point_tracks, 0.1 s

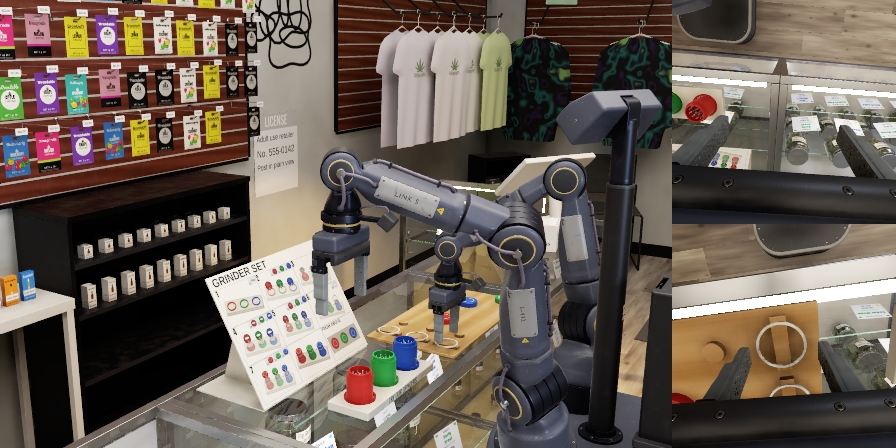R 275 270 1895, 0 97 23, -58 19 -79, 68. L 10 127 1304, 1 97 23, -55 19 -81, 110. Base. Camera 748, 0 -97 -23
0: (446.9, 285.4, 1.867)
1: (453.4, 326.2, 1.929)
2: (436.9, 336.7, 1.860)
10: (340.6, 228.9, 1.277)
11: (319.3, 307.6, 1.251)
12: (360.7, 286.9, 1.357)
base: (0.000, 0.000, 0.000)

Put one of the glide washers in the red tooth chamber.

0: (447.2, 285.9, 1.869)
1: (453.0, 326.4, 1.932)
2: (438.0, 337.3, 1.861)
10: (340.5, 228.9, 1.277)
11: (319.3, 307.7, 1.251)
12: (360.7, 286.9, 1.357)
